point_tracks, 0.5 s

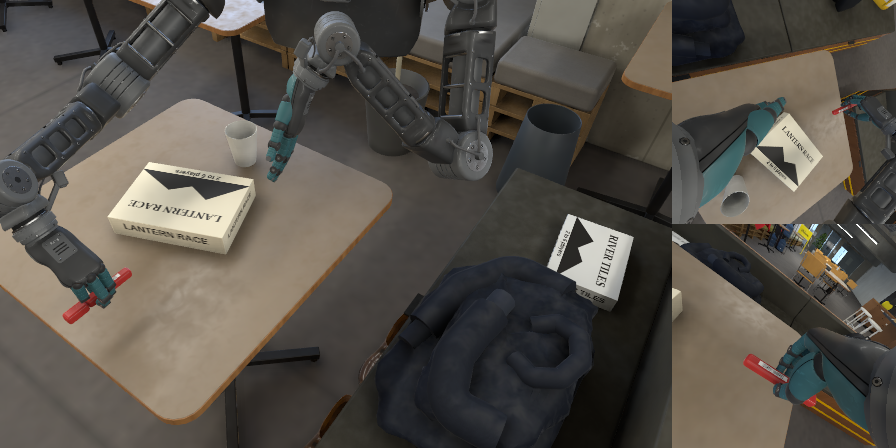R -405 117 888, 0 69 72, 82 42 -39, 13, tips 15 32 124, 23 60 125, 6 60 125, -10 42 56. L -161 -177 939, -94 15 30, -24 -92 -32, 29, tips 55 -104 74, 27 -144 97, 4 -153 102, -18 -145 97. Base. Camera 1507, 0 -69 -72
0: (71.8, 245.3, 0.802)
1: (91.1, 287.2, 0.895)
2: (103.5, 296.3, 0.882)
3: (0.015, 0.032, 0.124)
4: (0.023, 0.060, 0.125)
5: (0.006, 0.060, 0.125)
6: (-0.010, 0.042, 0.056)
10: (307.6, 110.9, 0.903)
11: (241.6, 111.4, 0.931)
12: (249.7, 138.1, 0.947)
13: (0.055, -0.104, 0.074)
14: (0.027, -0.144, 0.097)
15: (0.004, -0.153, 0.102)
16: (-0.018, -0.145, 0.097)
base: (0.000, 0.000, 0.000)

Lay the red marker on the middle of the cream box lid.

0: (106.2, 190.4, 0.853)
1: (123.9, 236.6, 0.944)
2: (131.5, 241.4, 0.936)
3: (0.016, 0.049, 0.118)
4: (0.023, 0.053, 0.123)
5: (0.006, 0.053, 0.122)
6: (-0.010, 0.042, 0.057)
10: (307.5, 110.8, 0.904)
11: (241.7, 111.5, 0.932)
12: (249.6, 137.9, 0.947)
14: (0.027, -0.143, 0.097)
